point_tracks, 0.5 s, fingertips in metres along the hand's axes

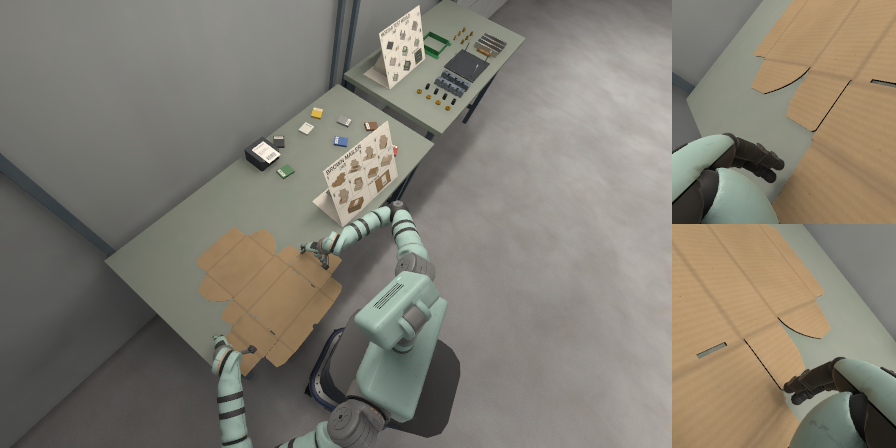R -95 135 1327, -1 53 85, -88 -40 24, 81, tips 13 -10 103, 18 90 104, 4 88 106. L -377 436 1123, -3 56 83, 67 62 -40, 81, tips 13 11 103, 18 -89 104, 3 -87 106. Base. Camera 2045, 11 -48 -87
0: (310.3, 241.7, 1.226)
1: (322.5, 261.1, 1.315)
2: (301.4, 250.6, 1.339)
3 thumb: (0.013, -0.010, 0.103)
4 index: (0.018, 0.090, 0.104)
5 middle: (0.004, 0.088, 0.106)
10: (217.6, 338.9, 1.024)
11: (234.9, 359.4, 1.103)
12: (219.3, 337.0, 1.143)
13 thumb: (0.013, 0.011, 0.103)
14 index: (0.018, -0.089, 0.104)
15 middle: (0.003, -0.087, 0.106)
base: (0.000, 0.000, 0.000)

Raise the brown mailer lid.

0: (310.5, 240.4, 1.218)
1: (322.8, 260.0, 1.307)
2: (301.6, 249.5, 1.332)
5 middle: (0.003, 0.090, 0.105)
10: (217.1, 338.4, 1.017)
11: (234.5, 359.0, 1.097)
12: (218.9, 336.5, 1.137)
13 thumb: (0.013, 0.010, 0.103)
15 middle: (0.003, -0.089, 0.105)
